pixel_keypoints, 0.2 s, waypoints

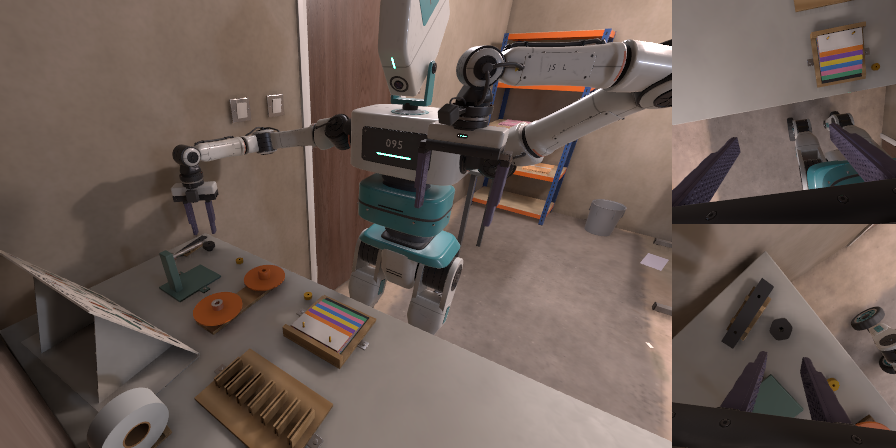R -450 20 1067, 1 88 47, 99 -7 10, 48. L 235 -29 633, 0 88 47, -81 -28 52, 128. Base. Camera 623, 0 -88 -47

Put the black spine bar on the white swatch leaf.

R354461518352507526370510508 B500500500
